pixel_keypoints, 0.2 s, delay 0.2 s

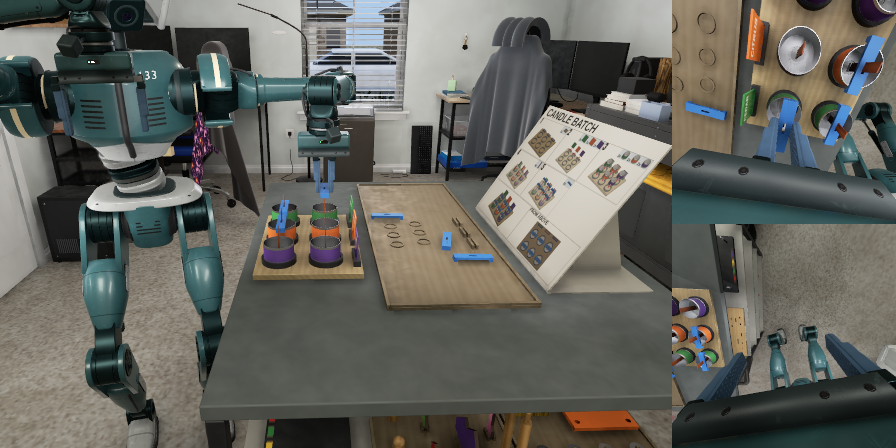R -396 -170 810, 0 92 38, -95 12 -28, 110. L -26 -85 1055, 0 93 38, -100 2 -3, 17. Base. Camera 430, 0 -92 -38

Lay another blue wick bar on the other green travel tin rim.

R259243500 L487367501481446501494445501 B500500500
